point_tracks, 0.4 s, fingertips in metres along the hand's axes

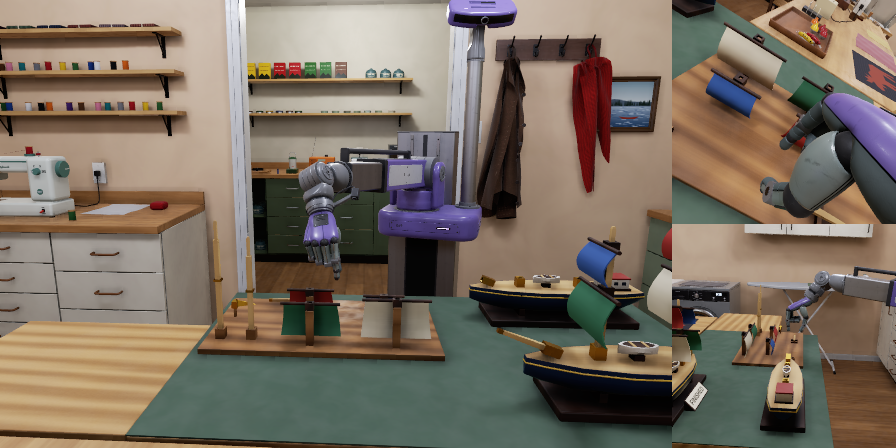R 2 104 1027, 21 96 19, -6 20 -98, 18, tips 16 22 122, 15 73 122, 6 36 86, -9 31 78, -18 32 70. Base. Camera 406, 0 -98 -20
0: (324.7, 217.8, 1.005)
1: (336.5, 267.0, 1.046)
2: (335.5, 272.1, 1.009)
3 thumb: (0.016, 0.022, 0.122)
4 index: (0.015, 0.073, 0.122)
5 middle: (0.006, 0.036, 0.086)
6 ring: (-0.009, 0.031, 0.078)
7 little: (-0.018, 0.032, 0.070)
base: (0.000, 0.000, 0.000)

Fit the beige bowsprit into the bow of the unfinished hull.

0: (279.8, 222.3, 1.015)
1: (295.2, 270.5, 1.056)
2: (292.7, 275.7, 1.019)
4 index: (0.015, 0.072, 0.122)
